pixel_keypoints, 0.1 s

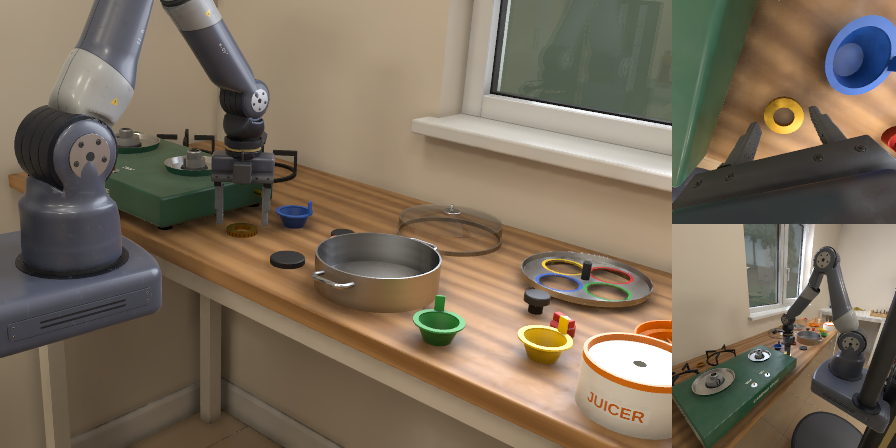R -174 -12 1446, -6 95 32, 100 3 7, 71. Base. Camera 1350, 5 -94 -33

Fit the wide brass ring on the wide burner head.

R407406503 B500500500
